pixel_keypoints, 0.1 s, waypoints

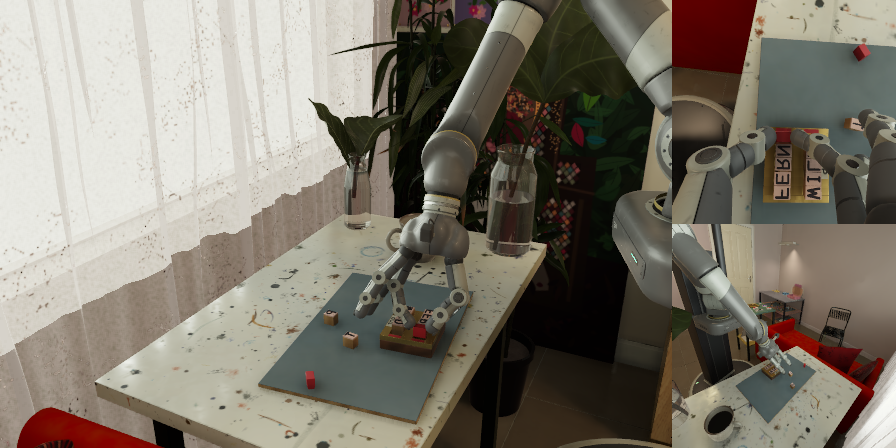R 141 156 1064, -18 98 -4, -92 -16 36, 16, tips 0 -22 176, 30 95 176, 0 18 178, -30 101 174. Camera 615, -2 -93 -37

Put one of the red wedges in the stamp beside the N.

R596533501589640503577636499t500506498i500500500m500492497r500498501
